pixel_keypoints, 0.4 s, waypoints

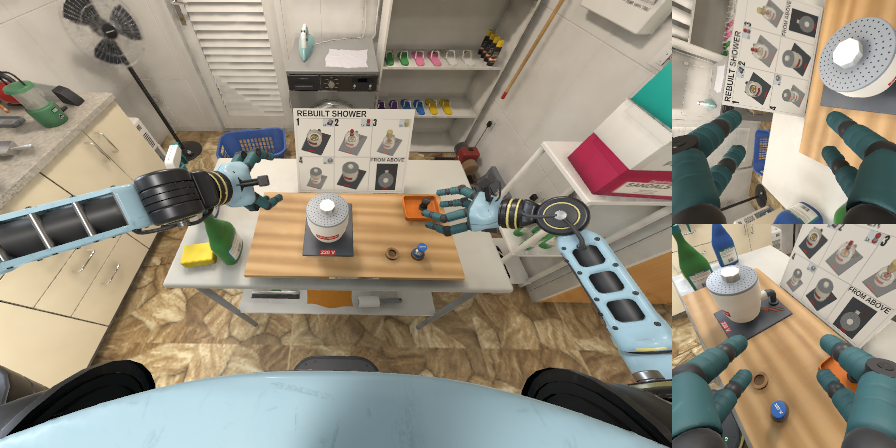R 246 -37 563, -66 -11 74, 61 -66 44, 64, tips 19 -40 131, 19 40 131, -19 40 131, -19 -40 131. L -157 -103 525, 35 -29 89, 15 96 25, 75, tips 18 45 131, 19 -45 131, -19 -45 131, -19 45 131. Base. Head 1 56. Camera 703, 0 -56 -83

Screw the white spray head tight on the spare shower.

done
